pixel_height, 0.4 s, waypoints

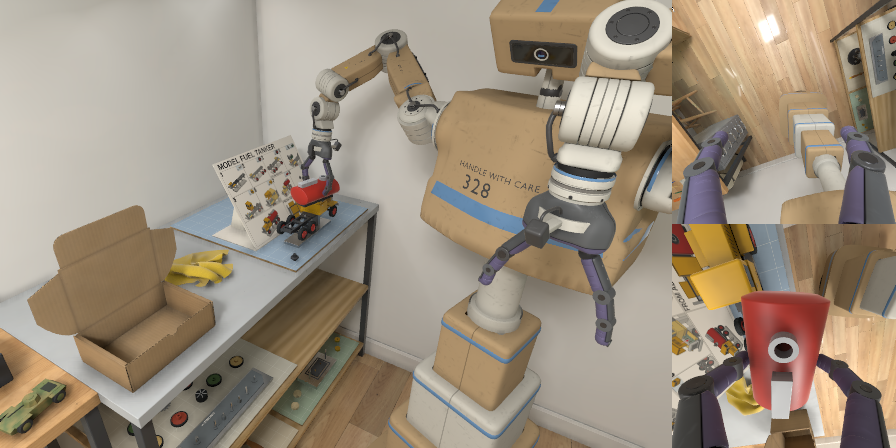R -48 472 1156, -10 99 -10, 70 -1 -72, 73, tips 0 -46 146, 0 43 146. L 269 312 403, 0 100 0, -66 0 75, 126, tips 0 75 146, 0 -74 147. Base. Camera 690, 1 46 89, 100 -3 0

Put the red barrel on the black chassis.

R324201179498465503485t500530494i500457488 L539301378500500500500 B500500500
